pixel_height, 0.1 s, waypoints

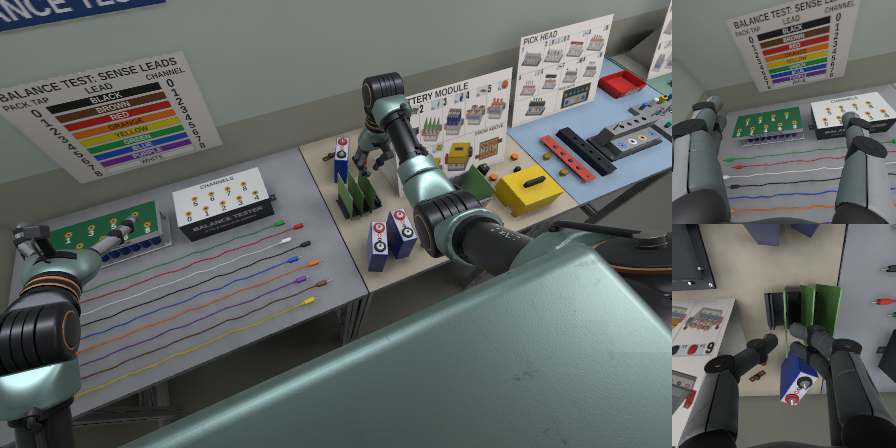R 98 631 560, 0 100 0, -92 0 -39, 12, tips 0 -15 145, 12 14 147, -12 14 147. L -445 452 262, -40 37 84, 91 25 33, 126, tips 0 75 145, 12 -74 147, -12 -74 147. Base. Camera 801, 0 86 51, 100 0 0

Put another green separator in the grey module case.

R369167168500500500501t500500500i500500500m500500500 L080227349499500500500 B500501500
